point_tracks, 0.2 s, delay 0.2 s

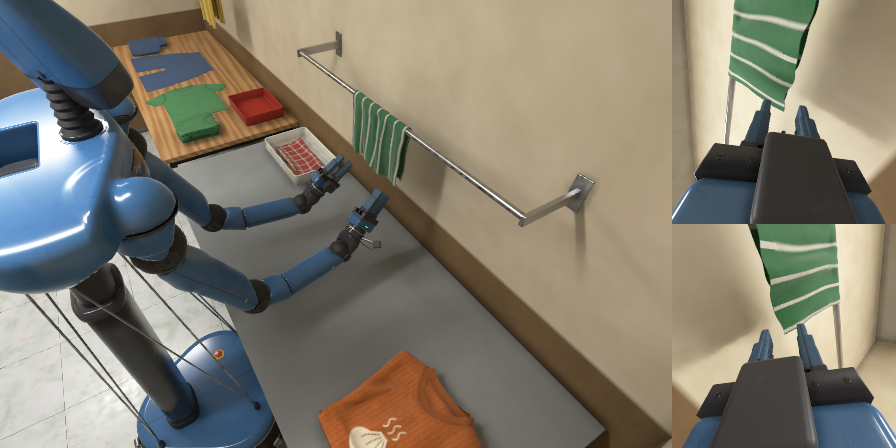R 143 -91 1240, 58 -81 -13, -53 -24 -81, 37. L 30 -221 1380, 70 -66 -28, 63 37 68, 37. Base. Camera 1133, -1 -72 -70
0: (357.9, 224.9, 1.256)
1: (383.8, 197.1, 1.264)
2: (376.0, 191.7, 1.217)
10: (320.2, 183.9, 1.414)
11: (348.3, 164.4, 1.399)
12: (338.4, 156.6, 1.361)
base: (0.000, 0.000, 0.000)

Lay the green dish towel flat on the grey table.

0: (363.6, 218.4, 1.253)
1: (389.2, 190.0, 1.257)
2: (381.3, 184.8, 1.212)
10: (324.7, 178.7, 1.409)
11: (352.4, 158.3, 1.392)
12: (342.3, 150.7, 1.353)
